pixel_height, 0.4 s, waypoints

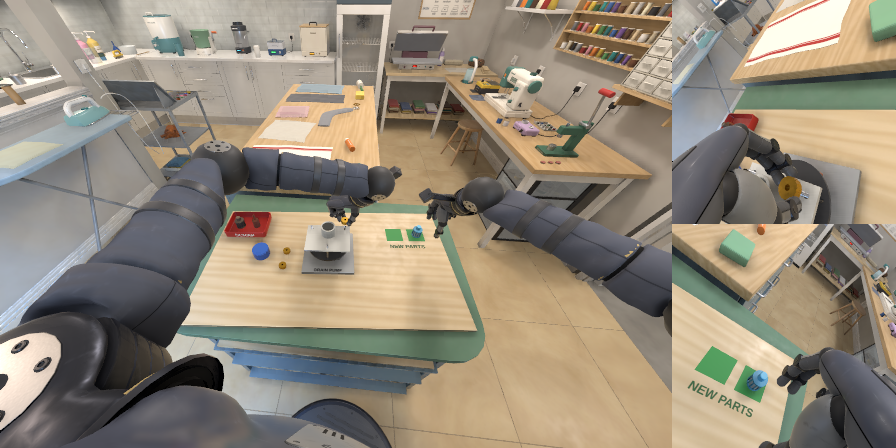R 294 480 465, 0 100 0, 12 0 99, 59, tips 14 9 124, 24 84 126, 6 83 125, -10 40 66, -21 39 59. L 28 483 490, -1 100 0, 70 1 -72, 17, tips 14 -30 124, 24 -61 125, 7 -62 125, -10 -43 56, -22 -42 51. Base. Head 22 46. Camera 643, 0 72 70, 100 0 0

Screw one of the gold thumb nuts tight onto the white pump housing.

R434223163500500500499t500500500i500500500m500501500r500500500l500500500 L344222144500501499484t502479493i498512496m499511495r500500500l500500501 B500500500
